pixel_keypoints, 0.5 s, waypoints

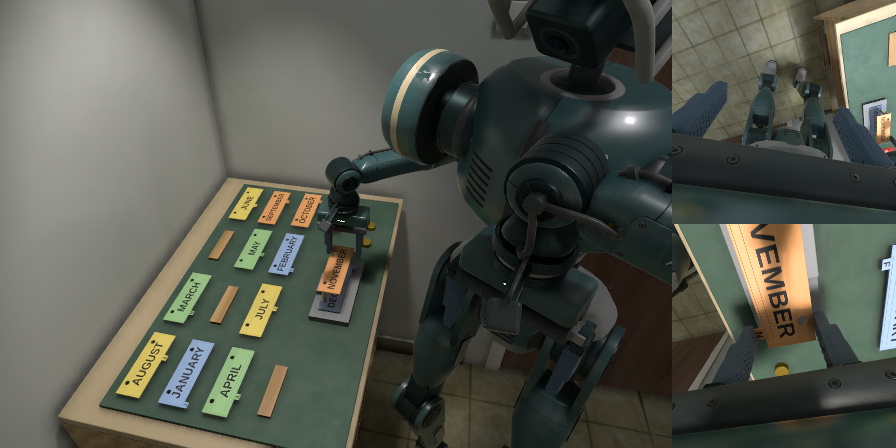R 19 61 1137, 2 77 63, -97 -13 19, 58. L 173 127 509, 1 77 64, -71 -44 55, 110. Base. Camera 862, -2 -77 -64

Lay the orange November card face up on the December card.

R506486506520549507491543505 L690556500 B500500500
